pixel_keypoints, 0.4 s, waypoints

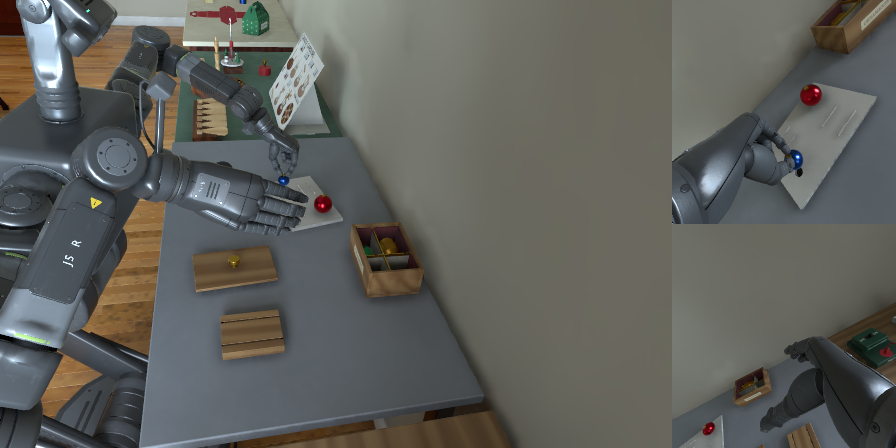R -104 -49 714, 27 1 96, 91 32 -26, 96, tips 15 -12 123, 21 106 124, 4 106 125, -13 107 122, -28 104 102. L -147 -148 1400, -7 81 58, -100 -5 -6, 0, tips 15 -36 123, 17 -56 124, 7 -44 67, -10 -42 59, -21 -41 54. Base. Camera 782, 7 -81 -58

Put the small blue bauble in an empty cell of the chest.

R389438500 L476376410470436416477439413t500497499i500503499m500500500r500500500l501501501
